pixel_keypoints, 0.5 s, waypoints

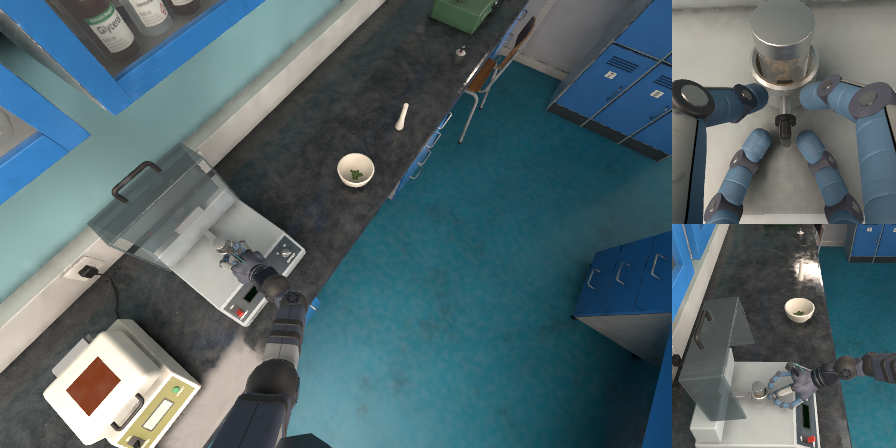R -321 103 852, -68 -25 70, 73 -8 68, 37, tips 0 -26 146, 26 0 147, -2 27 147, -26 0 147. Base. Camera 1774, 0 -36 -93

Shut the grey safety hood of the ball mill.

R418567488390549485410544493t500500500i500499500m502501500r499500500 B500500500
